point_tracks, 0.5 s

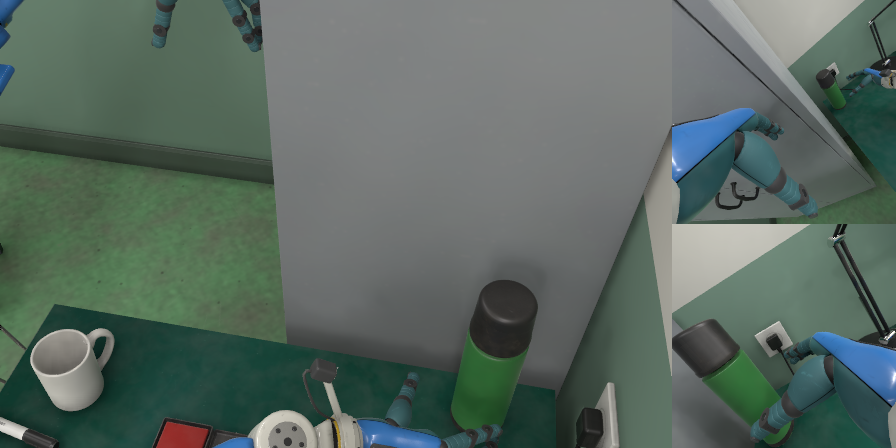R 141 225 866, 62 -29 73, 76 46 -46, 96, tips 15 -12 123, 21 106 124, 4 106 125. L -158 -226 862, 0 71 71, -100 -1 1, 96, tips 15 12 123, 21 -106 124, 4 -106 125. Camera 909, 0 -71 -71
0: (395.5, 458.5, 0.779)
1: (411.8, 379.6, 0.893)
2: (490.6, 434.5, 0.840)
3: (0.015, -0.012, 0.123)
4: (0.021, 0.106, 0.124)
5: (0.004, 0.106, 0.125)
10: (192.3, -59.0, 0.777)
11: (158.5, 37.6, 0.862)
12: (253.4, 38.7, 0.862)
13: (0.015, 0.012, 0.123)
14: (0.021, -0.106, 0.124)
15: (0.004, -0.106, 0.125)

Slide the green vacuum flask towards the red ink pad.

0: (433.9, 412.9, 0.820)
1: (448.9, 345.7, 0.931)
2: (517.3, 390.2, 0.883)
3: (0.015, -0.001, 0.124)
4: (0.021, 0.095, 0.125)
5: (0.004, 0.097, 0.125)
10: (192.3, -58.8, 0.777)
11: (158.6, 37.8, 0.862)
12: (253.5, 38.9, 0.861)
